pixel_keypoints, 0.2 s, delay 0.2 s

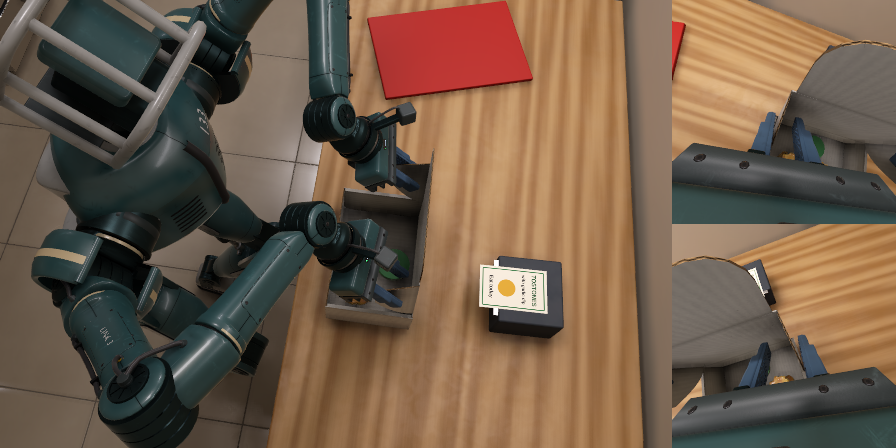R 93 97 969, 62 46 63, -25 88 -40, 39. L 125 -80 1048, 64 34 68, -5 91 -41, 25. Base. Camera 1098, 0 -41 -91

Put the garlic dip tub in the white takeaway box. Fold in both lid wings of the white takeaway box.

R496563462546559478549630469 L522341495562420489568390487 B500500500
